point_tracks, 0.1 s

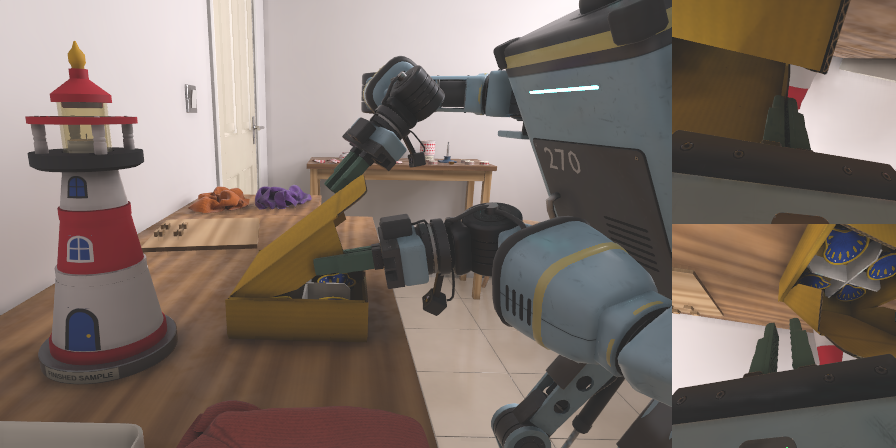R 0 -66 758, -67 75 1, 45 41 -79, 15. L -15 51 557, -98 16 8, -4 24 -97, 2. Base. Camera 287, 1 -97 -25
0: (381.7, 131.9, 0.756)
1: (330.4, 180.9, 0.772)
2: (339.6, 187.9, 0.744)
10: (418.8, 248.8, 0.547)
11: (322.8, 266.1, 0.546)
12: (324.0, 260.4, 0.568)
base: (0.000, 0.000, 0.000)

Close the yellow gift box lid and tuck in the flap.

0: (370.4, 123.1, 0.752)
1: (322.3, 176.0, 0.765)
2: (333.6, 183.3, 0.740)
10: (418.0, 248.9, 0.547)
11: (322.2, 266.9, 0.547)
12: (323.3, 261.7, 0.566)
